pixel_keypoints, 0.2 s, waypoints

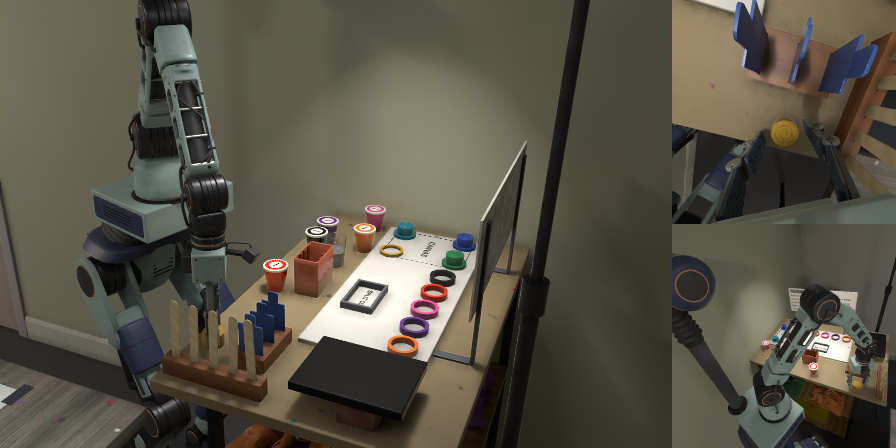R -241 201 1328, -3 91 41, 13 41 -90, 66. Base. Camera 775, 2 -91 -41

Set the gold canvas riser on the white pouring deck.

R374574501378637501376673501 B500500500
